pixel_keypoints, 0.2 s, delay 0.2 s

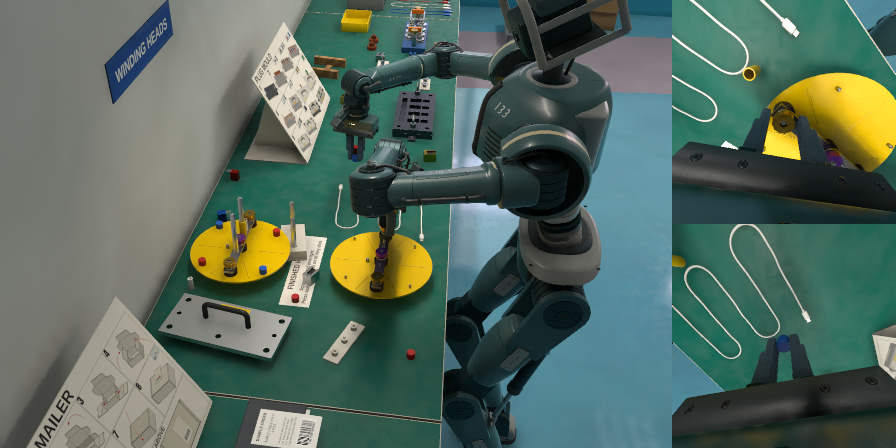R 53 -184 1926, 1 80 59, -92 -23 32, 17. L 123 5 1745, 0 80 60, 34 57 -75, 35. Base. Camera 1135, 0 -80 -60

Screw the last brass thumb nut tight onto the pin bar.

R519337500522397501515395499 L551441500553504509546499491 B500500500
